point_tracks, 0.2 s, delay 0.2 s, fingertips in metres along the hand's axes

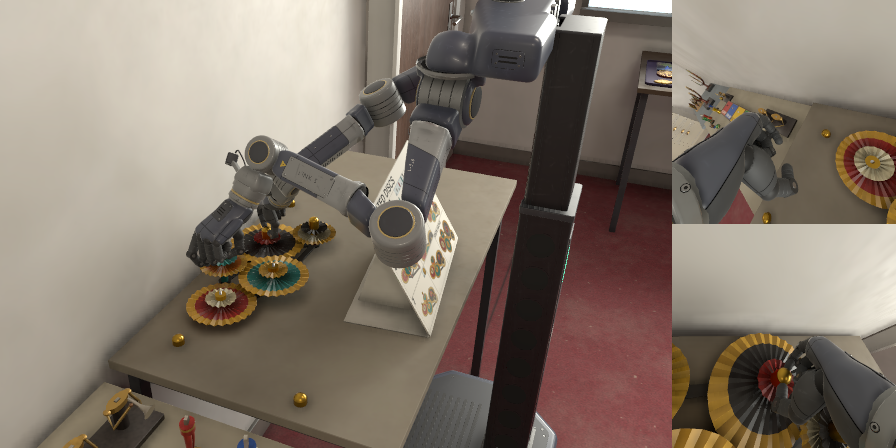R -171 25 1718, -1 86 51, -42 -46 78, 11, tips 17 29 106, 18 66 107, 7 45 63, -10 43 56, -22 42 51. L -228 78 1319, 1 86 50, 83 -28 48, 19, tips 16 -23 107, 17 -71 108, 6 -43 74, -10 -40 66, -21 -39 59. Base. Camera 1735, 0 -86 -50
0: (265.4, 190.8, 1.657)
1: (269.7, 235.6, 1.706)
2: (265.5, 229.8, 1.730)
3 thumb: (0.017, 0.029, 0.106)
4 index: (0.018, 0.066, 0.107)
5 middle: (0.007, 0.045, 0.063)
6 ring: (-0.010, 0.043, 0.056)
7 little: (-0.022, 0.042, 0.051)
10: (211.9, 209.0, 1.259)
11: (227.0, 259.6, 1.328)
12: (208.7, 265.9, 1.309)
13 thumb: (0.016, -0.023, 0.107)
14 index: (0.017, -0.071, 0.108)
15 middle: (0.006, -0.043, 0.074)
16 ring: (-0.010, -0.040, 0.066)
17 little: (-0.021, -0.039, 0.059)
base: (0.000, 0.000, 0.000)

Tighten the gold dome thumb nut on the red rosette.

0: (265.9, 191.1, 1.658)
1: (270.3, 235.4, 1.708)
2: (266.6, 230.3, 1.730)
3 thumb: (0.018, 0.031, 0.105)
4 index: (0.018, 0.064, 0.106)
5 middle: (0.007, 0.045, 0.064)
7 little: (-0.021, 0.041, 0.052)
10: (211.9, 208.6, 1.259)
11: (227.0, 259.3, 1.329)
12: (208.7, 265.6, 1.310)
14 index: (0.017, -0.072, 0.108)
15 middle: (0.006, -0.044, 0.073)
